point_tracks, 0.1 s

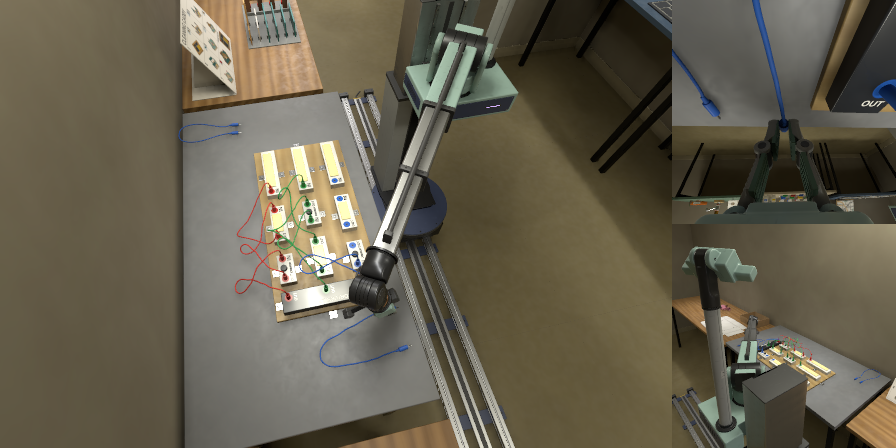R 157 244 1065, 36 36 86, -32 -82 47, 11. Base. Camera 1096, 0 -52 -86
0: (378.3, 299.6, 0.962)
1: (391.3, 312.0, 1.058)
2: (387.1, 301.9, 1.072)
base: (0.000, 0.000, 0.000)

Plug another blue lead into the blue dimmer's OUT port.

0: (384.6, 278.2, 0.968)
1: (387.2, 294.1, 1.069)
2: (384.8, 287.8, 1.079)
